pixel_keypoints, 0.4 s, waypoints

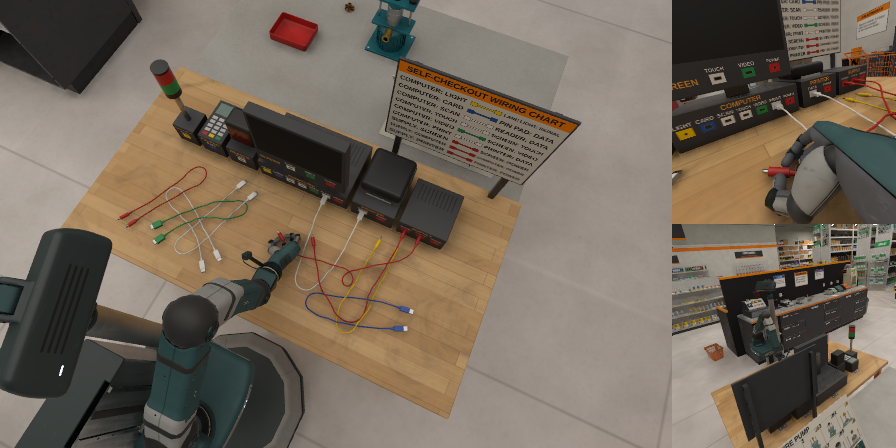R -167 40 1306, -26 -48 84, 94 -32 11, 7, tips 18 31 106, 18 60 108, 6 45 63. Base. Camera 2088, 0 -35 -94

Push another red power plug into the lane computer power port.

R452549503443519503448516502t499504501i501495500m500499512 B500500500
